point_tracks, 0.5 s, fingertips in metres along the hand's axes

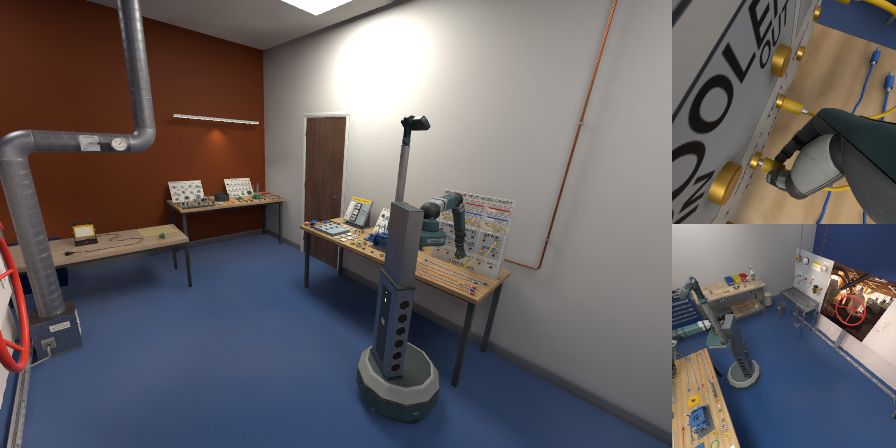R 972 263 2257, -13 47 87, 42 82 -38, 3, tips 15 34 124, 16 59 126, 7 45 63. Base. Camera 1711, 5 -96 -28
0: (463.5, 249.8, 2.152)
1: (454.8, 254.4, 2.261)
2: (456.5, 256.9, 2.252)
3 thumb: (0.015, 0.034, 0.124)
4 index: (0.016, 0.059, 0.126)
5 middle: (0.007, 0.045, 0.063)
base: (0.000, 0.000, 0.000)

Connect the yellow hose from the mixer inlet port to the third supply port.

0: (462.6, 250.6, 2.143)
1: (453.6, 254.6, 2.253)
2: (455.8, 257.7, 2.243)
3 thumb: (0.015, 0.030, 0.124)
4 index: (0.015, 0.064, 0.126)
5 middle: (0.007, 0.045, 0.065)
base: (0.000, 0.000, 0.001)
